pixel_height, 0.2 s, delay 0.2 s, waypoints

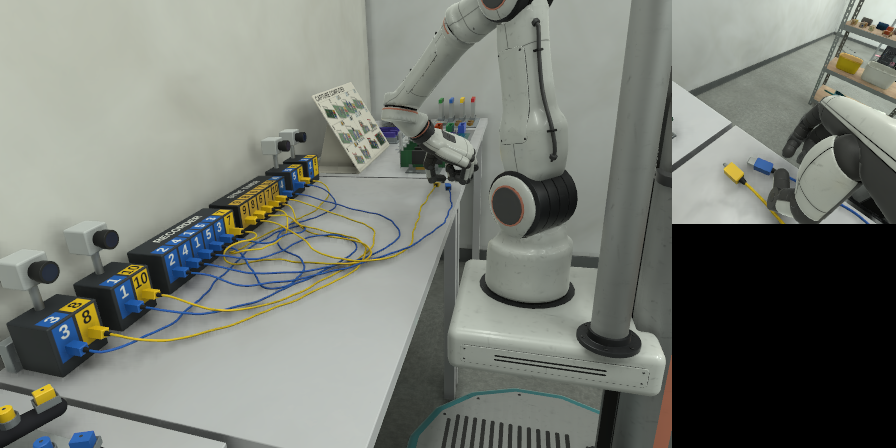R 285 402 1294, 3 93 38, 100 -1 -7, 8, tips 24 46 155, 25 88 157, 9 62 105, -14 57 94, -30 56 85. Base. Camera 429, -3 36 93, 100 8 0

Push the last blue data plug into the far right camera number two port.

R447186008500500500499t500500500i500500500m500500500r500501499l500500500 B500500500
